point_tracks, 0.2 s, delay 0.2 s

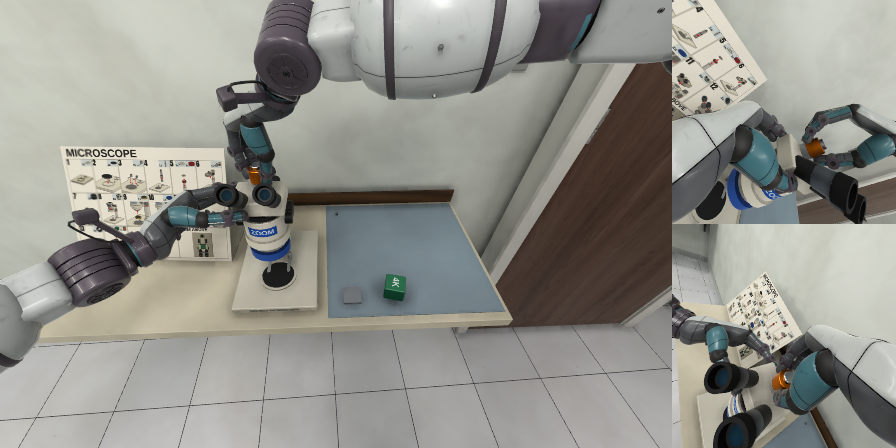R -149 -99 552, 0 74 68, -70 -48 53, 25, tips 21 35 153, 34 81 155, 9 79 154. L -194 -38 568, 98 -14 16, 21 56 -80, 74, tips 19 -20 156, 33 -111 157, 9 -118 154. Base. Head -3 43. Camera 1355, 0 -74 -68
0: (244.1, 108.7, 0.471)
1: (264.3, 176.1, 0.541)
2: (251.3, 167.0, 0.564)
3: (0.021, 0.035, 0.153)
4: (0.034, 0.081, 0.155)
5: (0.009, 0.079, 0.154)
10: (172.1, 212.1, 0.549)
11: (235.2, 216.7, 0.530)
12: (238.2, 192.5, 0.606)
13: (0.019, -0.020, 0.156)
14: (0.033, -0.111, 0.157)
15: (0.009, -0.118, 0.154)
base: (0.000, 0.000, 0.000)
head: (-0.053, 0.746)

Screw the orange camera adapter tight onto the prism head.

0: (243.8, 108.9, 0.471)
1: (256.4, 175.7, 0.542)
2: (258.1, 167.1, 0.564)
3: (0.023, 0.051, 0.149)
4: (0.033, 0.074, 0.153)
5: (0.008, 0.074, 0.152)
10: (172.2, 212.1, 0.550)
11: (235.7, 214.4, 0.538)
12: (237.9, 194.1, 0.602)
13: (0.020, -0.036, 0.155)
14: (0.032, -0.100, 0.158)
head: (-0.050, 0.747)
